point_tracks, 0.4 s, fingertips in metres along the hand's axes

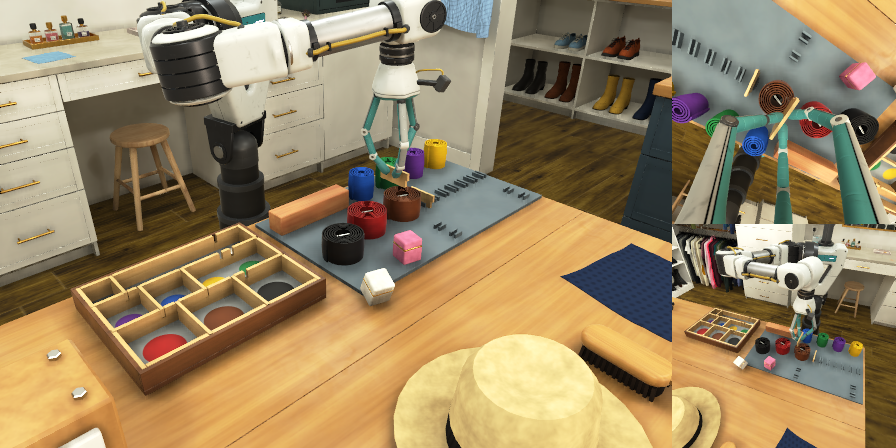R 109 -103 1064, 2 87 50, -75 35 -57, 9, tips 0 -7 199, 11 6 199, -12 5 199. Base. Camera 543, -1 -87 -49
0: (394.2, 107.2, 1.005)
1: (397.5, 166.4, 1.072)
2: (387.1, 170.8, 1.056)
3 thumb: (0.000, -0.007, 0.199)
4 index: (0.011, 0.006, 0.199)
5 middle: (-0.012, 0.005, 0.199)
base: (0.000, 0.000, 0.000)

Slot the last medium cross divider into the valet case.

0: (342.4, 120.7, 0.944)
1: (348.8, 182.4, 1.012)
2: (337.8, 187.0, 0.997)
3 thumb: (0.000, 0.009, 0.193)
4 index: (0.006, -0.008, 0.194)
5 middle: (-0.007, -0.009, 0.195)
